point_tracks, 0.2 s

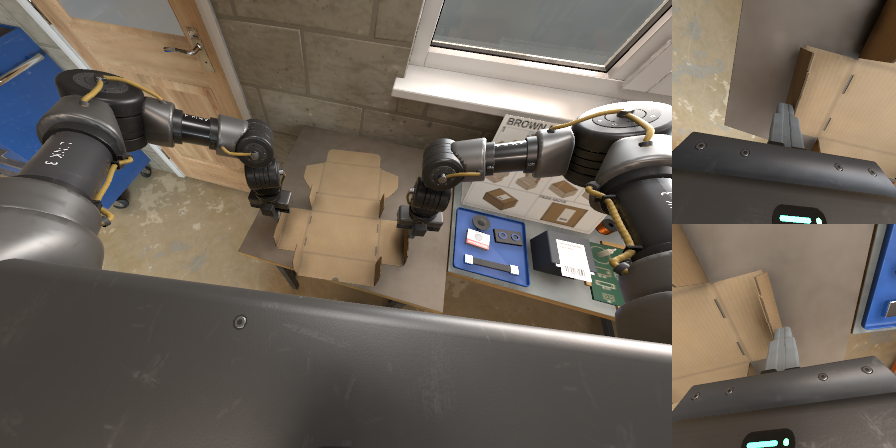R 230 30 716, 7 47 88, 99 10 -13, 0. L -188 -25 745, -7 45 89, 99 17 0, 0. Base. Camera 724, 0 -46 -89
0: (420.2, 212.9, 0.611)
1: (407.1, 232.7, 0.717)
2: (413.9, 233.3, 0.715)
10: (268.9, 193.5, 0.638)
11: (278.7, 215.5, 0.745)
12: (272.5, 214.5, 0.745)
base: (0.000, 0.000, 0.000)

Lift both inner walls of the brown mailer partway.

0: (418.4, 213.1, 0.610)
1: (405.4, 232.8, 0.716)
2: (412.2, 233.5, 0.714)
10: (270.7, 194.0, 0.637)
11: (280.5, 215.9, 0.743)
12: (274.2, 214.8, 0.743)
